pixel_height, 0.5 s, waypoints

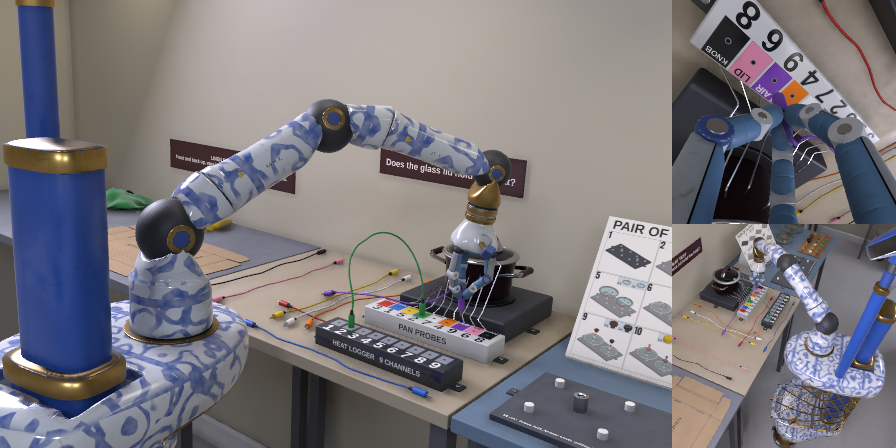R 271 472 1372, -13 99 5, -90 -14 41, 2, tips 0 -10 147, 7 5 148, -9 3 147. Base. Camera 590, 1 24 97, 100 -4 0

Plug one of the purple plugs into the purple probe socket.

R462298100500500499498t500507496i496494497m504496498 B500500500
